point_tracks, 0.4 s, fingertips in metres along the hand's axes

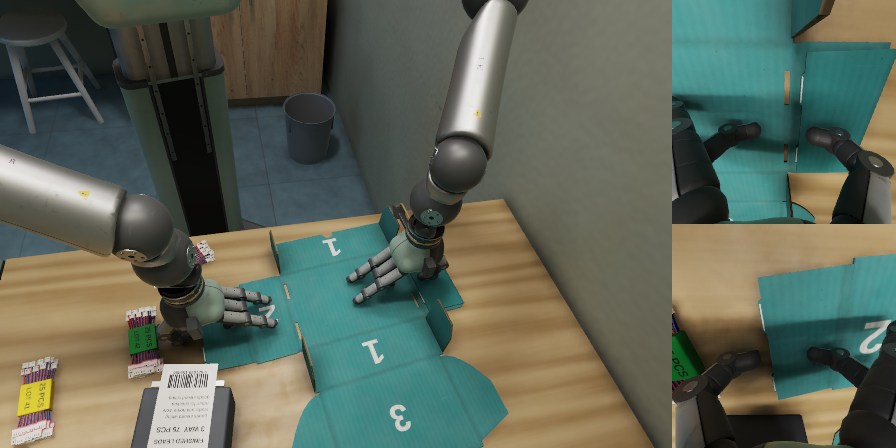R -212 183 747, 3 61 79, 95 -26 17, 45, tips 0 -32 128, 23 102 129, 0 31 130, -23 102 129. L 132 110 842, -7 62 78, 97 -15 21, 44, tips 0 31 128, 23 -102 130, 0 -31 131, -23 -103 129. Base. Camera 1515, 9 -63 -77
0: (189.1, 297.8, 0.652)
1: (190.5, 337.2, 0.742)
2: (228.9, 325.5, 0.753)
3 thumb: (0.000, -0.032, 0.128)
4 index: (0.023, 0.102, 0.129)
5 middle: (0.000, 0.031, 0.130)
6 ring: (-0.023, 0.102, 0.129)
10: (418.2, 244.1, 0.749)
11: (420.0, 278.0, 0.849)
12: (388.7, 284.0, 0.835)
13 thumb: (0.000, 0.031, 0.128)
14 index: (0.023, -0.102, 0.130)
15 middle: (0.000, -0.031, 0.131)
16 ring: (-0.023, -0.103, 0.129)
base: (0.000, 0.000, 0.000)

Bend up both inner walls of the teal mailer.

0: (206.0, 292.3, 0.655)
1: (205.2, 332.2, 0.745)
2: (244.2, 320.2, 0.756)
3 thumb: (0.000, -0.033, 0.130)
4 index: (0.023, 0.103, 0.129)
5 middle: (0.000, 0.032, 0.131)
6 ring: (-0.023, 0.103, 0.129)
10: (417.6, 246.1, 0.753)
11: (419.5, 279.6, 0.854)
12: (386.8, 285.6, 0.839)
13 thumb: (0.000, 0.033, 0.131)
14 index: (0.023, -0.103, 0.129)
15 middle: (0.000, -0.033, 0.132)
